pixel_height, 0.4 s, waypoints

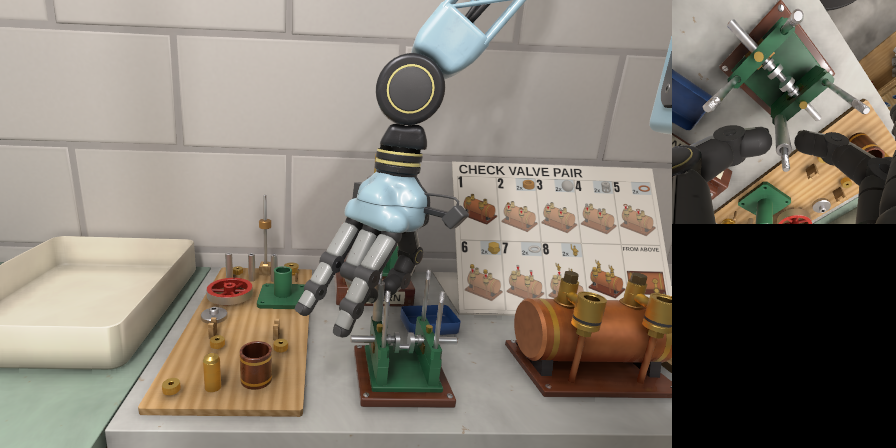R 71 263 520, -7 100 -4, -68 -8 -73, 20, tips 0 -24 158, 30 109 169, 0 20 160, -30 115 165. Base. Camera 376, 1 29 96, 100 -4 0

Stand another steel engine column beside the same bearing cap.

R378293115500500500499t500500500i500514489m500500500r500509492 B500500500
